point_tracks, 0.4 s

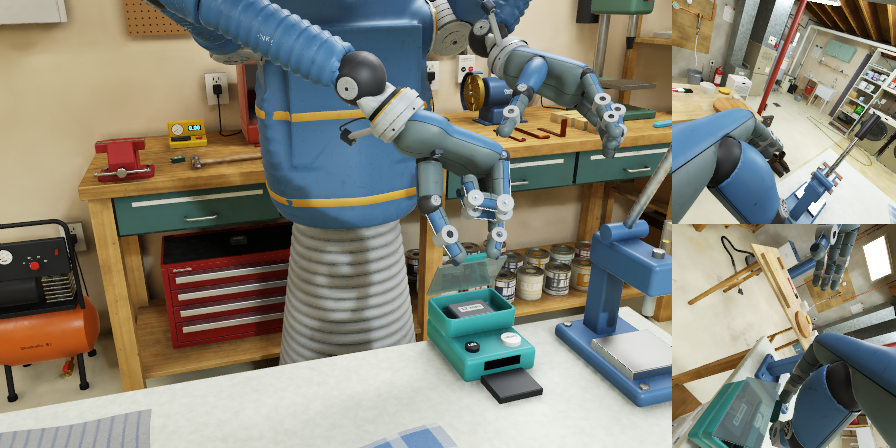R 216 35 900, 17 97 -15, 96 -14 23, 18, tips 26 43 198, 29 103 200, 11 70 108, -18 66 95. L 400 -170 1046, -21 83 -51, -96 -9 25, 154, tips 26 17 196, 37 -167 199, 7 -168 200, -22 -169 194. Camera 537, -3 -93 -36
0: (458.8, 170.9, 0.918)
1: (463.6, 247.2, 0.896)
2: (485.8, 243.6, 0.904)
3: (0.026, 0.043, 0.198)
4: (0.029, 0.103, 0.200)
5: (0.011, 0.070, 0.108)
6: (-0.018, 0.066, 0.095)
10: (558.3, 81.2, 1.107)
11: (507.4, 126.2, 1.068)
12: (609.9, 130.6, 1.024)
13: (0.026, 0.017, 0.196)
14: (0.037, -0.167, 0.199)
15: (0.007, -0.168, 0.200)
16: (-0.022, -0.169, 0.194)

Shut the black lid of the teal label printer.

0: (472.2, 208.7, 0.889)
1: (480.3, 287.9, 0.877)
2: (493.6, 285.4, 0.881)
3: (0.027, 0.048, 0.196)
4: (0.029, 0.098, 0.199)
5: (0.011, 0.072, 0.101)
6: (-0.018, 0.068, 0.090)
10: (558.4, 81.2, 1.107)
11: (507.4, 126.2, 1.068)
12: (609.9, 130.5, 1.024)
